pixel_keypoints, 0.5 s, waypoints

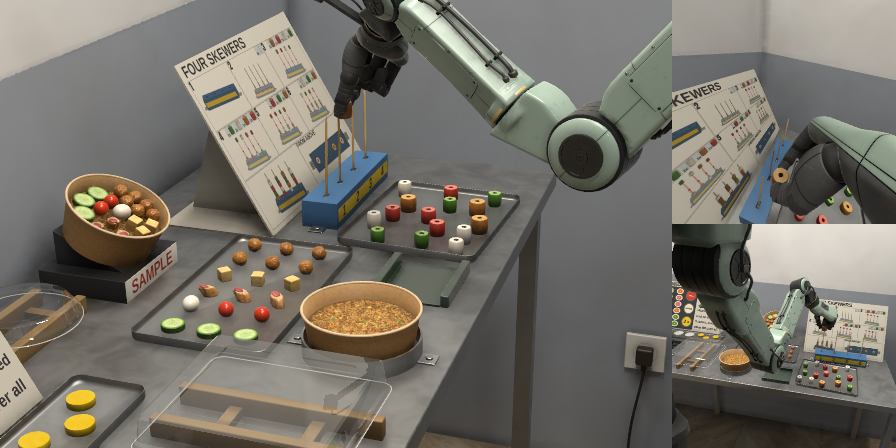R 16 -186 1705, -37 80 48, 35 -36 87, 8, tips 20 36 148, 21 74 150, 8 53 78, -14 50 69. Base. Camera 672, -2 -93 -38

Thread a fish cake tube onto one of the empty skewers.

R532210502499314504504309500t501513496i502486496m500501498r500500500 B500500500
